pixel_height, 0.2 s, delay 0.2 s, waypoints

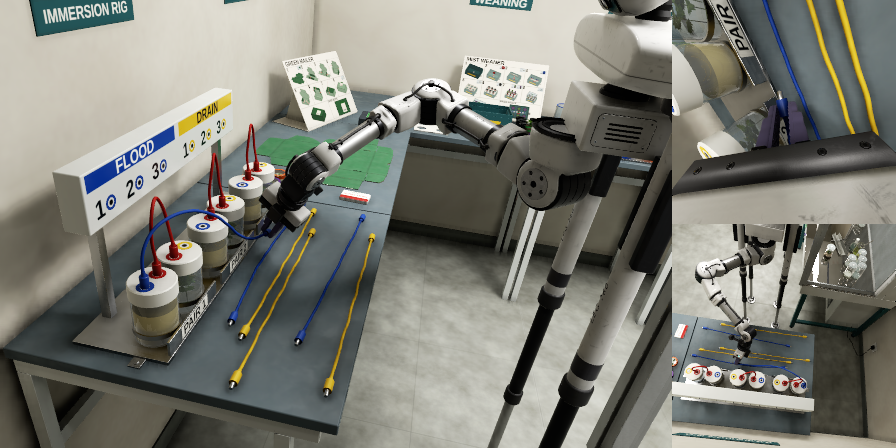R -114 606 1053, -40 86 32, 77 50 -39, 13. Camera 668, 4 48 88, 100 -8 0

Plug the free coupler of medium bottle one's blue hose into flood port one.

R262205152506465493487
